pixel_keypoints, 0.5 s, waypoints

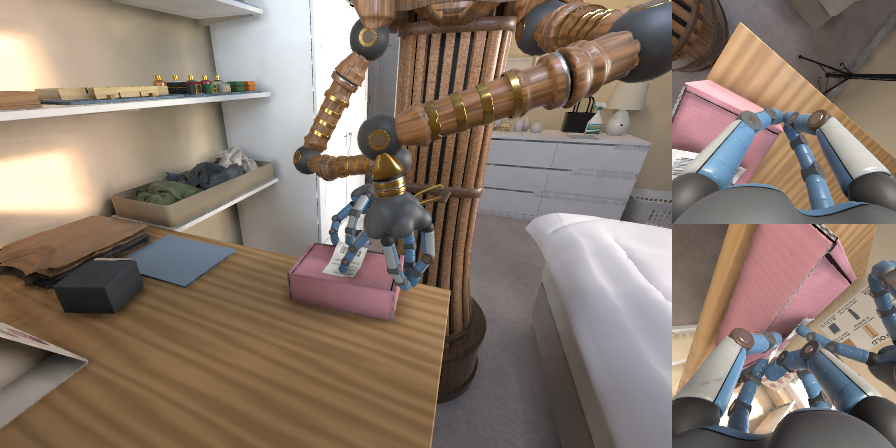R 45 50 768, -45 81 -38, -33 -54 -77, 23, tips 0 -18 179, -21 0 142, -1 25 177, -50 0 179. L 144 110 633, 23 93 29, 85 -5 -53, 136, tips 0 10 179, 13 -1 181, 0 -145 157, -13 0 181. Base. Camera 1235, -1 -91 -42

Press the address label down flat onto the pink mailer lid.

R536473500519534495515525507t500513499i501500500m500500500r500500500 L553510522606584512542592504t500499500i497500499m498511508r503500498 B500500500
